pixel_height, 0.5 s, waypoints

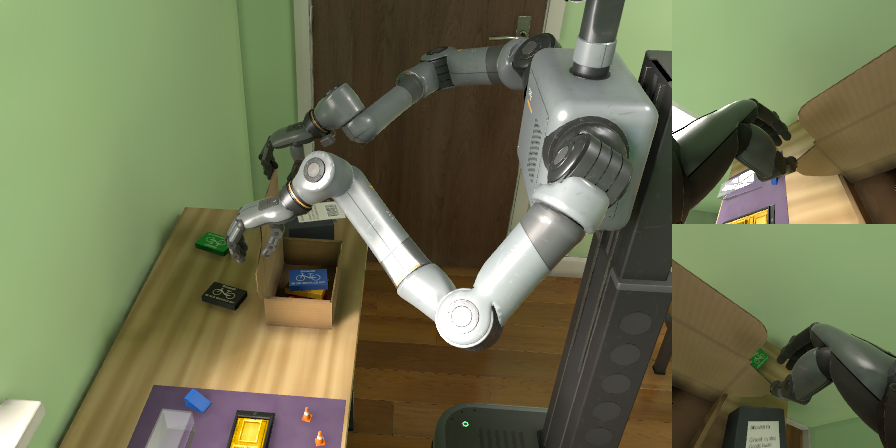R -126 772 1318, -16 99 4, -97 -16 19, 28, tips 17 24 124, 25 68 125, 6 69 124, -15 69 121. L -158 770 1034, -17 98 0, 98 17 3, 26, tips 17 -25 123, 25 -67 124, 6 -69 124, -15 -69 121. Base. Camera 995, 0 57 82, 100 0 0

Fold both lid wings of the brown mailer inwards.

R279174226500505501499t500500500i500500500m500500500r500500500 L254248224500500500502t500501500i500498500m500500501r500500500 B500500500
